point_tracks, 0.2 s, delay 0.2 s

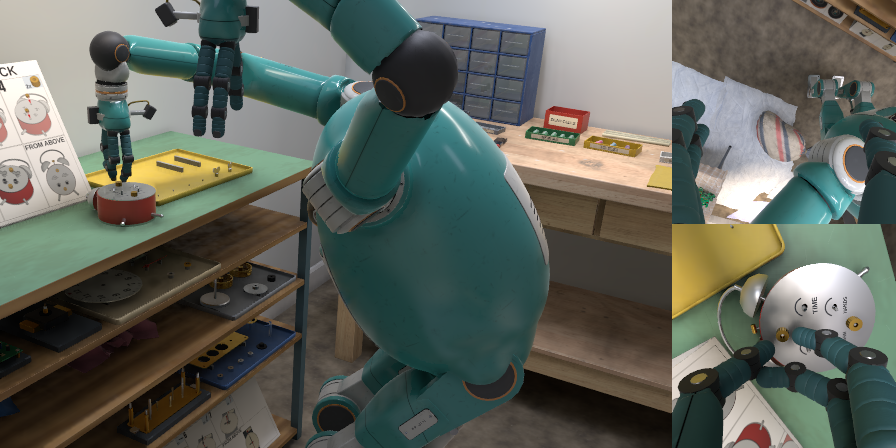R -430 -100 1534, -6 93 35, 55 32 -77, 0, tips 0 -17 146, 12 15 146, -12 -14 124. L -144 -144 1005, -6 93 36, 11 -35 93, 126, tips 0 75 145, 12 -74 147, -12 -74 147. Base. Camera 559, 6 -93 -36
0: (111.5, 111.0, 1.491)
1: (112.5, 170.3, 1.541)
2: (115.9, 173.1, 1.526)
3: (0.000, -0.017, 0.146)
4: (0.012, 0.015, 0.146)
5: (-0.012, -0.014, 0.124)
10: (223.2, 13.6, 0.963)
11: (235.3, 98.7, 1.073)
12: (207.8, 123.5, 0.937)
13: (0.000, 0.075, 0.145)
14: (0.012, -0.074, 0.147)
15: (-0.012, -0.074, 0.147)
base: (0.000, 0.000, 0.000)

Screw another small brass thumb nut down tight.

0: (114.1, 111.4, 1.490)
1: (111.4, 171.8, 1.532)
2: (121.4, 172.6, 1.531)
3: (0.000, -0.016, 0.145)
5: (-0.012, -0.015, 0.124)
